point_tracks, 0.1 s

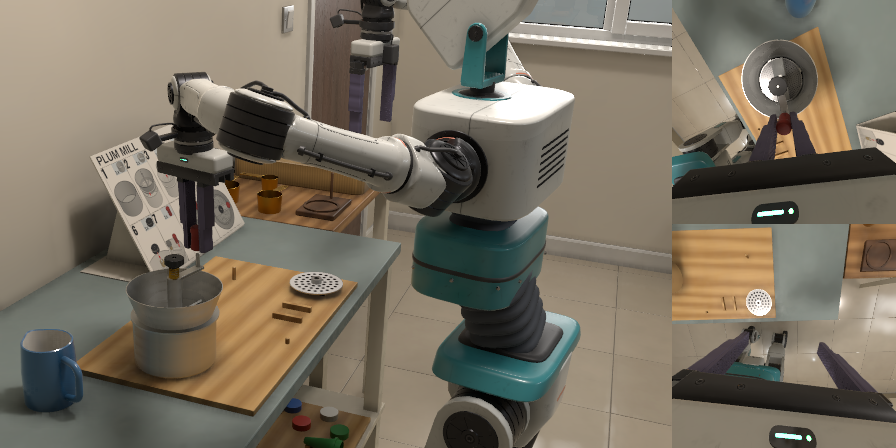R 72 -211 1694, -5 94 34, 48 -28 83, 128. L -235 31 1411, -2 94 35, -83 -21 52, 24. Base. Camera 738, 5 -94 -34
0: (373.8, 61.2, 1.653)
1: (353.3, 126.7, 1.633)
2: (385.8, 114.0, 1.756)
10: (194.2, 173.9, 1.369)
11: (187.9, 238.4, 1.423)
12: (207.0, 244.1, 1.400)
base: (0.000, 0.000, 0.000)

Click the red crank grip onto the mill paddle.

0: (373.8, 61.3, 1.653)
1: (353.3, 126.8, 1.633)
2: (385.8, 114.1, 1.756)
10: (194.5, 179.1, 1.373)
11: (192.9, 244.7, 1.420)
12: (202.0, 247.5, 1.409)
